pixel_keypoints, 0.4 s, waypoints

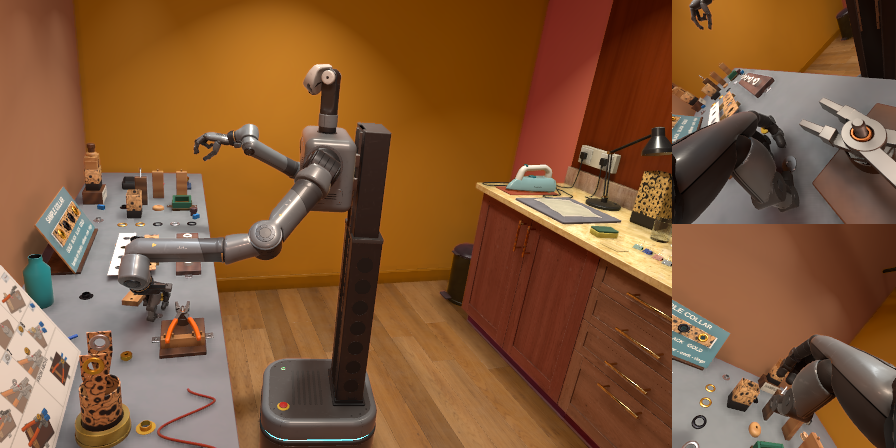R -561 -291 2096, -64 71 29, -76 -63 -16, 26, tips 16 25 124, 25 68 124, 6 68 124, -13 40 66. L -527 266 1485, -8 92 37, 0 38 -93, 20, tips 17 -21 107, 26 -72 109, 6 -44 75, -13 -41 67. Base. Camera 809, 9 -93 -34

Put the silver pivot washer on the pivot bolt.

R382362500369399500362390501t500500500i500499500m500500500r500500499 L320583502320643499325630505t500500500i500500500m500500500r500500500 B500500500
